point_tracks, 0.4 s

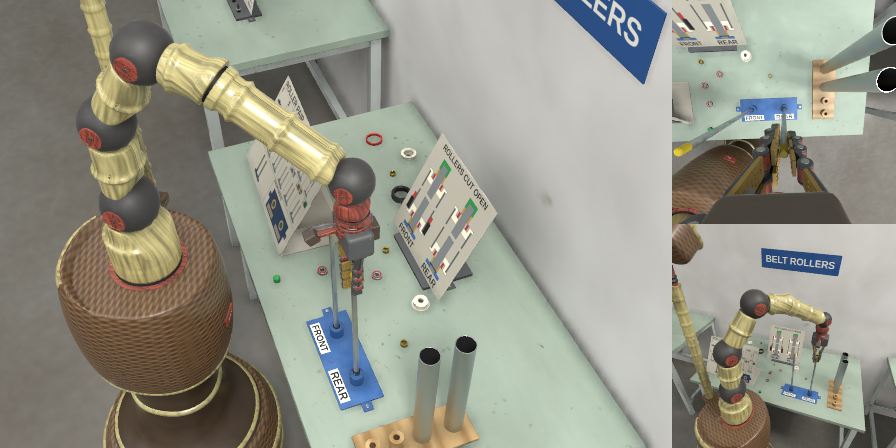R 37 117 1499, 4 68 73, 33 68 -65, 11. Base. Camera 1539, -3 -68 -73
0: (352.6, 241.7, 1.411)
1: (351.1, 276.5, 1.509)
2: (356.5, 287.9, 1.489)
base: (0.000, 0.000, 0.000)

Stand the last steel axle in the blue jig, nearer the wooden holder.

0: (352.2, 246.3, 1.421)
1: (351.7, 282.5, 1.515)
2: (355.2, 289.9, 1.502)
